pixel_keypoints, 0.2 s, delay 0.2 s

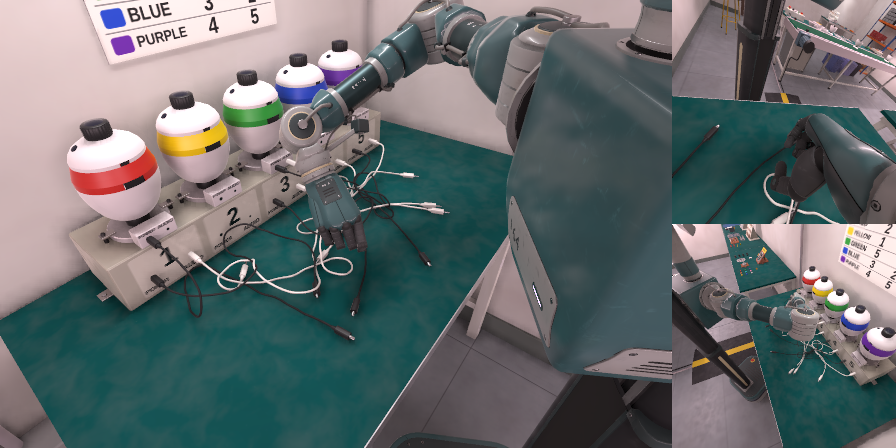R 36 33 682, 27 70 66, 31 58 -75, 12, tips 18 28 107, 17 66 108, 6 44 74, -10 40 66, -21 40 59. Base. Camera 538, -3 -78 -62

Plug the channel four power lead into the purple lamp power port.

R526442551548512521545531516t500500500i500500500m500500500r500500500l500500500 B500500500
